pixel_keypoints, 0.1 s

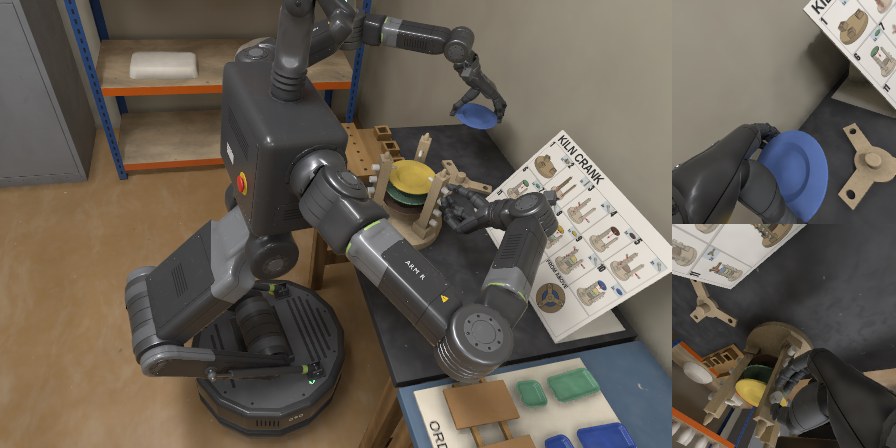R 260 -66 1041, -57 -62 54, -9 70 71, 21, tips 15 29 124, 24 65 125, 6 65 125, -10 40 66, -21 39 59. L 404 -311 1328, -10 67 73, -99 -13 -2, 96, tips 15 19 119, 22 -116 118, 4 -115 120, -12 -111 120, -28 -108 99. Base. Camera 1669, 11 -68 -73

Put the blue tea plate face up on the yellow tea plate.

R660508492622449491617469492t500501500m500500500r500500500l500500500 L654274445618329449660339447t500491503i499509503m500501500r500500500 B500500500
